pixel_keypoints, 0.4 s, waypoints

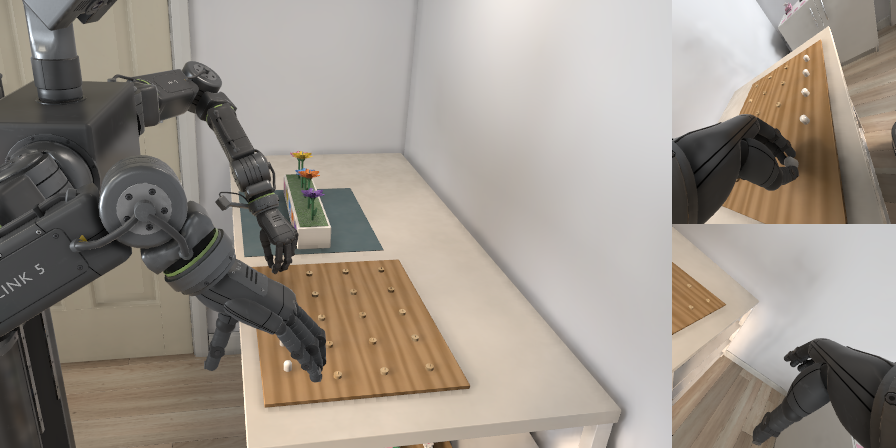R -72 134 593, -4 90 42, 100 0 9, 81, tips 13 -10 103, 18 89 104, 3 90 105, -11 90 102, -24 88 86. L -127 87 1259, -4 90 43, -70 -33 64, 9, tips 13 -27 104, 20 -48 105, 6 -48 105, -8 -35 53, -18 -33 48. Base. Camera 661, 4 -91 -42

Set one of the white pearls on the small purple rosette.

R426541500375703500477700500 L456407537452484530459487540t500497499i500502499m500502499r500500500l500500500 B500500500
